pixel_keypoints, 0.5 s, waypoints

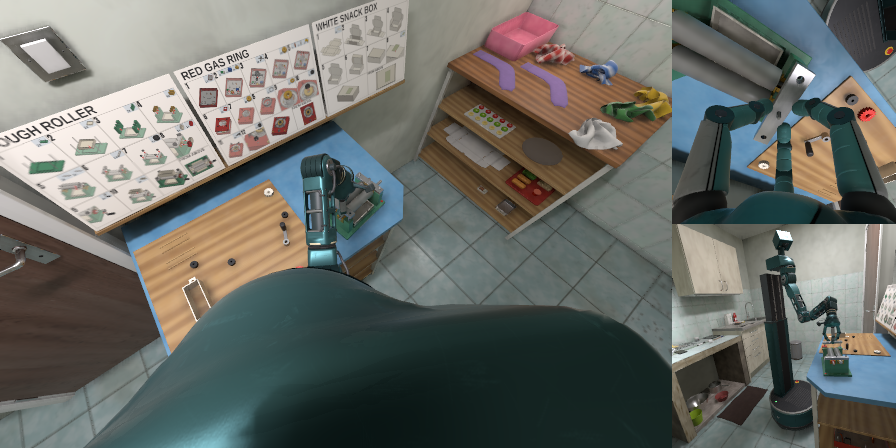R 6 -60 800, 0 48 88, -69 63 -35, 27, tips 0 -24 152, 17 10 152, -18 10 152. Base. Camera 812, 0 -47 -88

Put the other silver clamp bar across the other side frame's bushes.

R501438508504468504497476511t500509496i498494498m501495499 B500500500
